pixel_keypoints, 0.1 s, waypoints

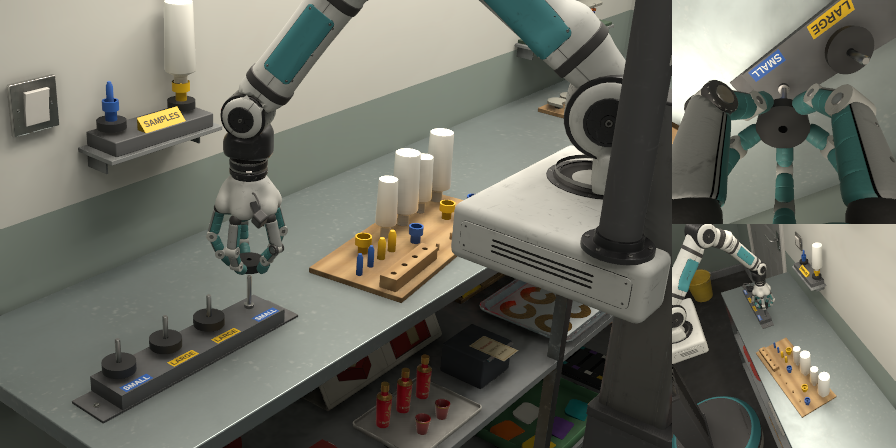R -142 57 1628, -4 90 43, -77 -30 57, 42, tips 0 -29 146, 25 -9 146, 17 23 146, -17 24 146, -28 -9 146. Base. Camera 865, 4 -90 -42

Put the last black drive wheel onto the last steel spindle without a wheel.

R412457502423565504402551499t500521490i475511485m484477484r514475485l528508484 B499499500
